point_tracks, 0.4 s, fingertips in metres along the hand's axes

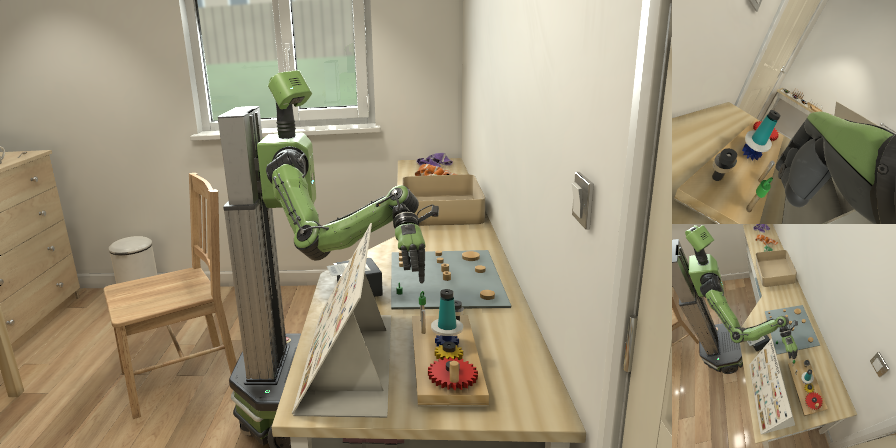R 207 132 1396, 13 99 -1, -9 0 -100, 0, tips 21 44 80, 17 48 124, 6 44 74, -10 40 66. Base. Camera 737, -6 -94 -32
0: (413.0, 228.2, 1.397)
1: (419.4, 276.6, 1.406)
2: (419.8, 277.3, 1.386)
3 thumb: (0.021, 0.044, 0.080)
4 index: (0.017, 0.048, 0.124)
5 middle: (0.006, 0.044, 0.074)
6 ring: (-0.010, 0.040, 0.066)
base: (0.000, 0.000, 0.000)

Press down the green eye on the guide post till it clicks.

0: (413.2, 234.1, 1.402)
1: (419.4, 282.2, 1.410)
2: (419.9, 283.0, 1.390)
3 thumb: (0.021, 0.044, 0.081)
4 index: (0.017, 0.049, 0.125)
6 ring: (-0.010, 0.040, 0.067)
